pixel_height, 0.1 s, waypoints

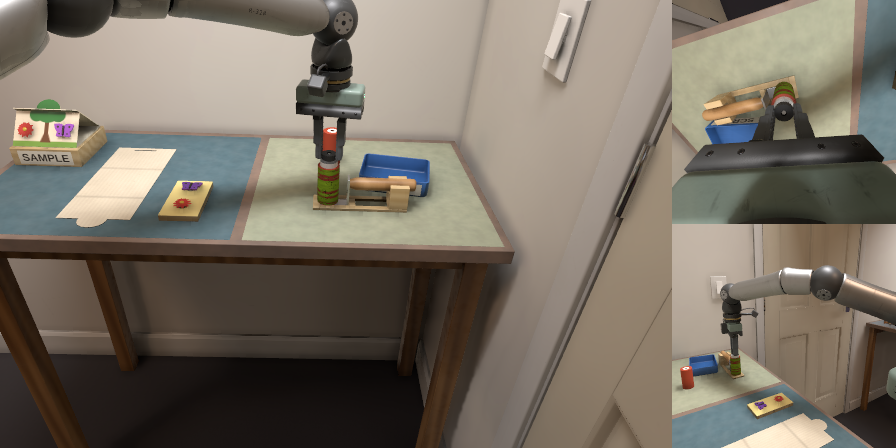R 1 357 781, 0 100 0, -99 0 15, 26. Base. Camera 466, 2 55 84, 100 -4 0

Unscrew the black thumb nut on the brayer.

R328151109500477500474 B500500500
